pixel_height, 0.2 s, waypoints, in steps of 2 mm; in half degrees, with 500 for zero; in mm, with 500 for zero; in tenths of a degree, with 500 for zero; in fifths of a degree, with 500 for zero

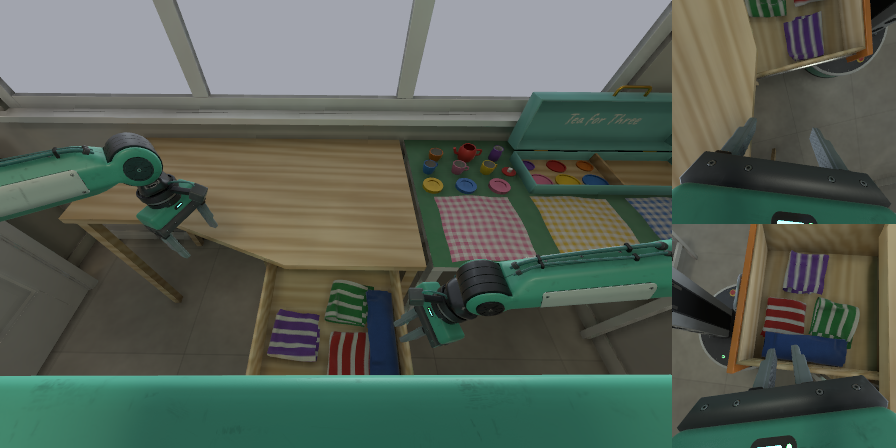R 147 600 175, -47 88 -8, -24 -4 97, 22. L -308 492 346, 13 99 -6, -42 0 -91, 79. Base. Head 0 52. Camera 1402, 0 79 61, 100 0 0

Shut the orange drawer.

R389342396501510504500
